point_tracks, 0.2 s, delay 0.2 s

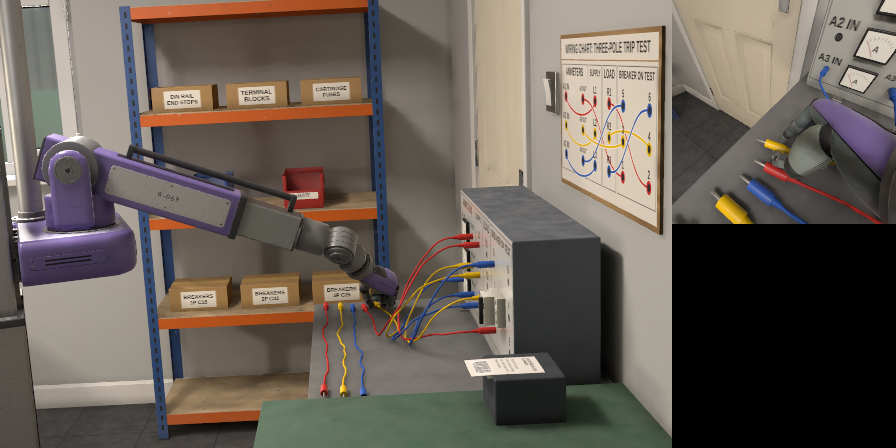R 98 186 2160, -9 77 63, 98 -5 20, 0, tips 15 34 122, 16 62 122, 6 36 86, -9 31 78, -19 32 70. Base. Camera 1391, -5 -98 -18
0: (382.8, 264.0, 2.084)
1: (372.5, 302.0, 2.158)
2: (380.8, 301.4, 2.162)
3: (0.015, 0.034, 0.122)
4: (0.016, 0.062, 0.122)
5: (0.006, 0.036, 0.086)
6: (-0.009, 0.031, 0.078)
7: (-0.019, 0.032, 0.070)
base: (0.000, 0.000, 0.000)

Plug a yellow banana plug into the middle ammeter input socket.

0: (382.8, 264.0, 2.084)
1: (372.5, 302.1, 2.158)
2: (380.7, 301.5, 2.162)
3: (0.015, 0.038, 0.122)
4: (0.017, 0.056, 0.121)
5: (0.006, 0.036, 0.087)
6: (-0.009, 0.031, 0.077)
7: (-0.018, 0.032, 0.070)
